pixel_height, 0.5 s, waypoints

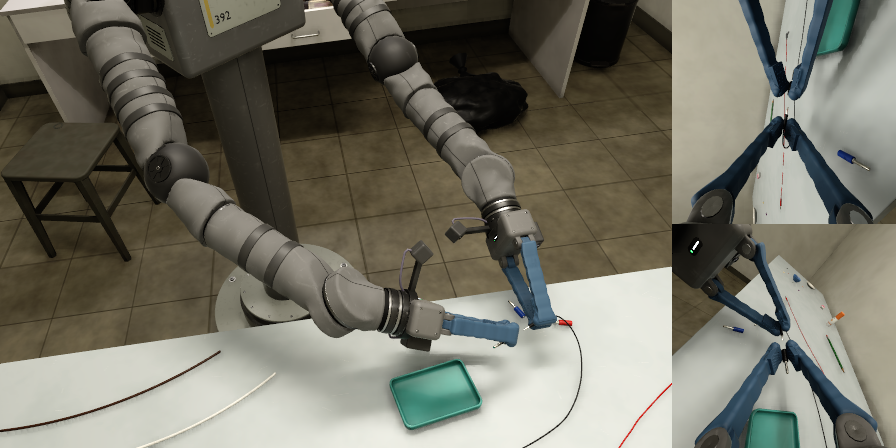R 197 668 412, 94 34 -3, 24 -70 -67, 8. L 256 670 434, 16 31 -94, -8 95 30, 3. Camera 740, -6 71 70, 100 8 0

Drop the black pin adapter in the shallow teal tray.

R488341070519508508493 L528323062511503492497
